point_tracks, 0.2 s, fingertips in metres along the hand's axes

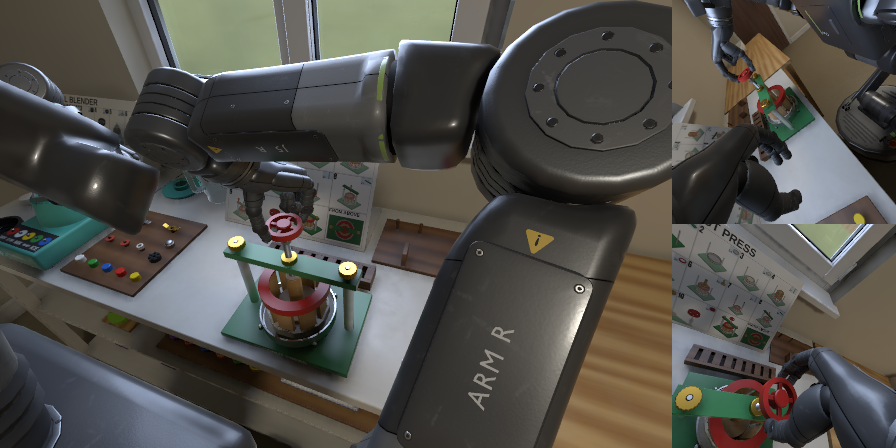R -82 -1 474, 5 78 63, 65 -50 57, 51, tips 15 14 125, 24 79 125, 6 80 125, -10 42 56, -22 42 51. L -404 -35 582, 2 78 63, -94 -21 29, 40, tips 15 -19 125, 24 -74 126, 6 -74 125, -10 -40 66, -22 -39 59. Base. Camera 1288, -4 -77 -64
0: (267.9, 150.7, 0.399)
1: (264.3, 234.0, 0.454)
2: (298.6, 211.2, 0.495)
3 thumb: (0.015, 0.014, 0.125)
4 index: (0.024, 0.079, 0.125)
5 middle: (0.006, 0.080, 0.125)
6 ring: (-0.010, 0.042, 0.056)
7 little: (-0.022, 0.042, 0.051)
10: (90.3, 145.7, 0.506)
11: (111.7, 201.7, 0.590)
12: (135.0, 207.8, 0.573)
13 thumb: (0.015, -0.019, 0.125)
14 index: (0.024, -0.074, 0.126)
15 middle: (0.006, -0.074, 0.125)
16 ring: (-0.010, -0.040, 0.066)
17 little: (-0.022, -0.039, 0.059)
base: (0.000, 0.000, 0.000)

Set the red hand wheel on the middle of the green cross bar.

0: (267.1, 152.1, 0.400)
1: (267.7, 232.8, 0.459)
2: (294.8, 214.7, 0.491)
3 thumb: (0.016, 0.028, 0.123)
4 index: (0.024, 0.071, 0.125)
5 middle: (0.006, 0.074, 0.124)
6 ring: (-0.011, 0.042, 0.057)
7 little: (-0.021, 0.042, 0.051)
10: (90.2, 145.7, 0.506)
11: (111.6, 201.7, 0.590)
12: (135.0, 207.8, 0.573)
14 index: (0.024, -0.075, 0.126)
15 middle: (0.007, -0.075, 0.125)
16 ring: (-0.010, -0.040, 0.065)
17 little: (-0.021, -0.040, 0.059)
